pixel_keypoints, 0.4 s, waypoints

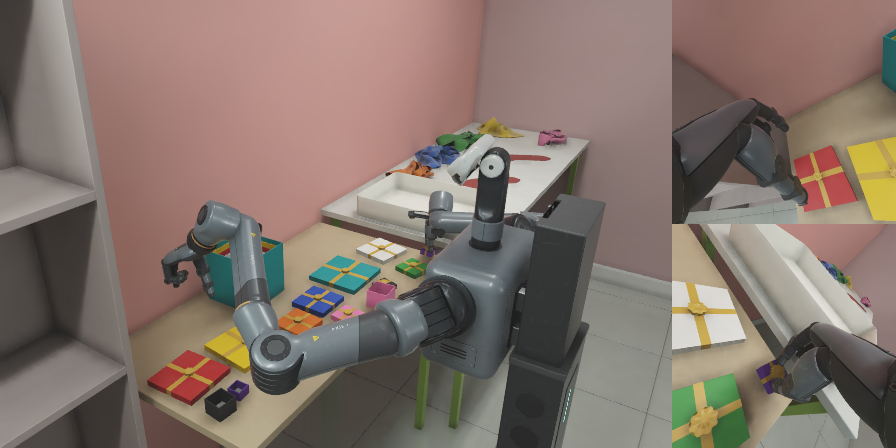R 318 71 1993, 0 91 42, 12 -42 90, 9, tips 16 29 123, 25 64 124, 6 44 69, -13 41 62. L -344 145 1371, -1 91 42, 94 15 -30, 62, tips 14 14 121, 27 -85 126, 6 -44 75, -13 -40 67. Base. Camera 1698, 1 -91 -42

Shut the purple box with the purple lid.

R593475493591527495590523491t501502500i500498499m500500500r500500500 L347523500368596499336587501t500500500i500500500m500500500r500500501 B500500500
